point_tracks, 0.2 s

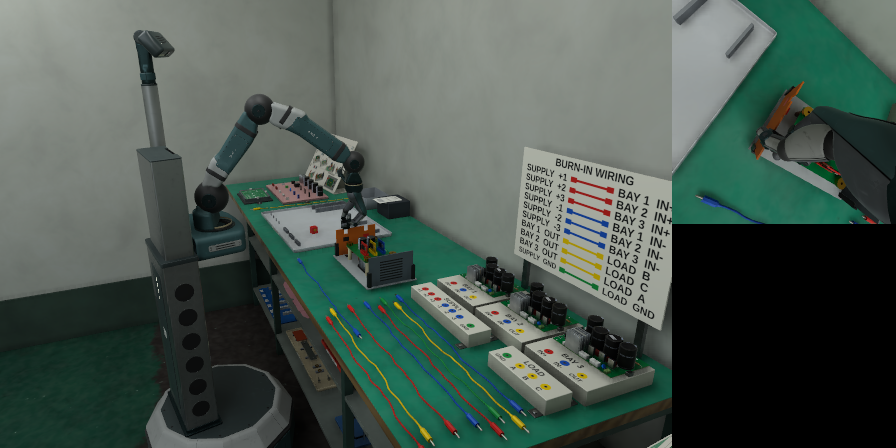R 30 7 1789, -57 81 16, 80 50 34, 0, tips 58 53 112, 20 44 118, 5 35 74. Base. Camera 1527, -3 -94 -33
0: (362.7, 197.7, 1.771)
1: (341.1, 223.7, 1.786)
2: (345.5, 226.5, 1.793)
3: (0.058, 0.053, 0.112)
4: (0.020, 0.044, 0.118)
5: (0.005, 0.035, 0.074)
base: (0.000, 0.000, 0.000)

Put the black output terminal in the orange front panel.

0: (362.7, 199.5, 1.773)
1: (341.1, 225.4, 1.788)
2: (345.6, 228.2, 1.795)
3: (0.051, 0.055, 0.114)
4: (0.020, 0.042, 0.117)
